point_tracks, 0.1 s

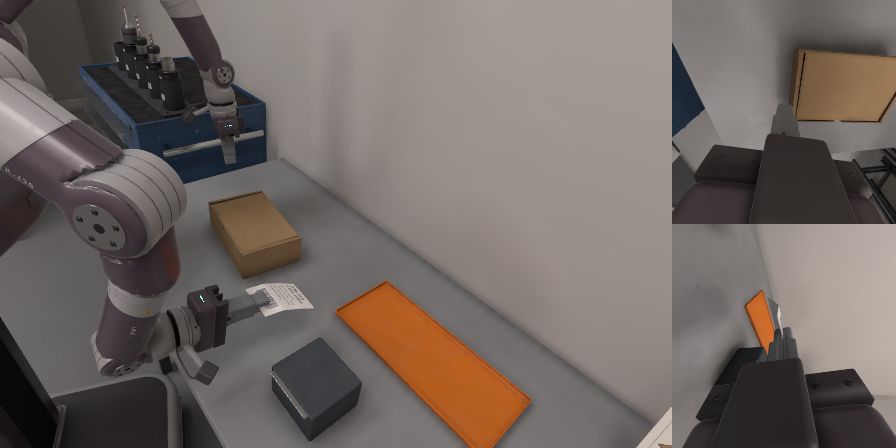R -135 138 694, 77 -17 62, 22 -84 -50, 0. L -285 -176 1051, -2 82 57, 42 52 -74, 0. Base. Camera 683, 9 -80 -59
0: (191.9, 322.7, 0.620)
1: (258.4, 304.8, 0.699)
2: (259.7, 296.4, 0.689)
10: (222.6, 113.8, 0.983)
11: (229.9, 159.0, 1.043)
12: (228.2, 156.1, 1.058)
base: (0.000, 0.000, 0.000)

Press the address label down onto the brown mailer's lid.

0: (191.3, 299.0, 0.661)
1: (254.8, 284.7, 0.737)
2: (255.9, 276.6, 0.727)
10: (225.8, 117.2, 0.978)
11: (233.6, 162.6, 1.037)
12: (231.7, 159.7, 1.052)
